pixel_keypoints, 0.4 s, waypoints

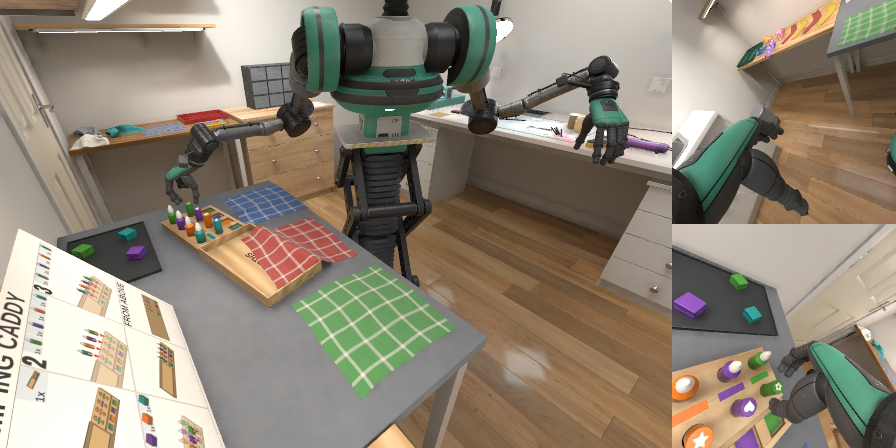R -466 -75 971, 2 81 58, -100 -4 9, 40, tips 15 19 125, 23 74 125, 6 74 126, -10 40 66, -21 39 60. L 692 -197 856, 2 85 52, 17 -52 84, 96, tips 15 12 123, 21 -106 124, 4 -106 125, -13 -107 122, -28 -104 102. Base. Camera 512, -2 -85 -52

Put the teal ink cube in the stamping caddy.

R321399463342455463327454465t500500500i500499500m500500500r500500500l500500500 L768324500 B500500500
